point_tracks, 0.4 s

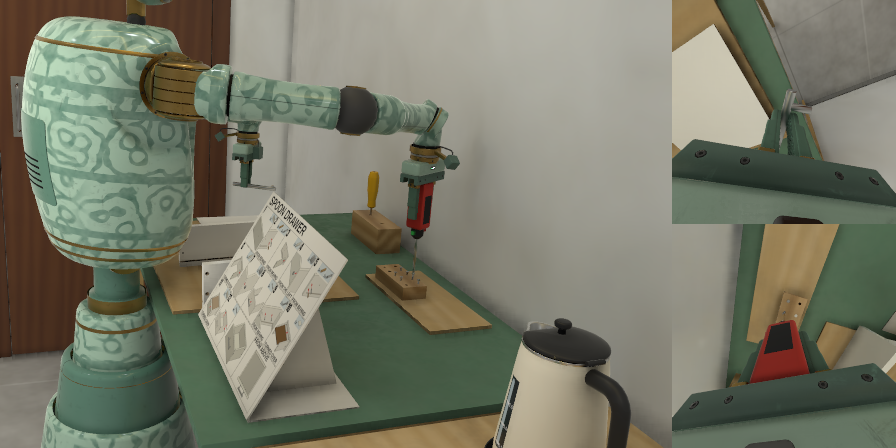R 188 -27 1703, -7 96 28, -64 18 -75, 42. L -270 -123 2248, -7 97 24, 29 -21 93, 11. Base. Camera 644, 7 -96 -28
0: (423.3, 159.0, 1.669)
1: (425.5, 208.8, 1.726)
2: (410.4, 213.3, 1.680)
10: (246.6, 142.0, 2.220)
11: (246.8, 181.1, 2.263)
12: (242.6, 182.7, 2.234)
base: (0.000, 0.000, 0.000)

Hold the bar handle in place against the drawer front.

0: (423.4, 160.4, 1.667)
1: (424.5, 210.5, 1.721)
2: (411.7, 214.4, 1.682)
10: (246.4, 141.8, 2.219)
11: (245.9, 181.2, 2.257)
12: (243.2, 182.2, 2.238)
